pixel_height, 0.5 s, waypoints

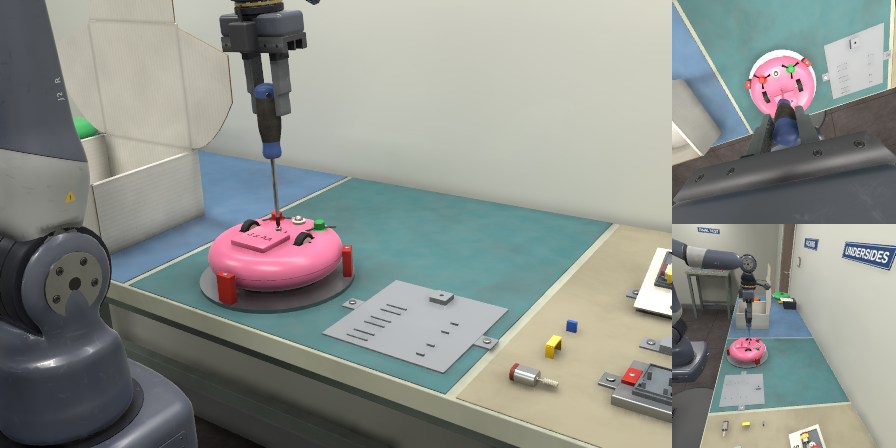R -97 214 998, 4 100 -1, 78 -4 -63, 33. Base. Camera 464, -2 36 93, 100 5 0

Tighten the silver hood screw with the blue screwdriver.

R267104251501367499491 B500500500
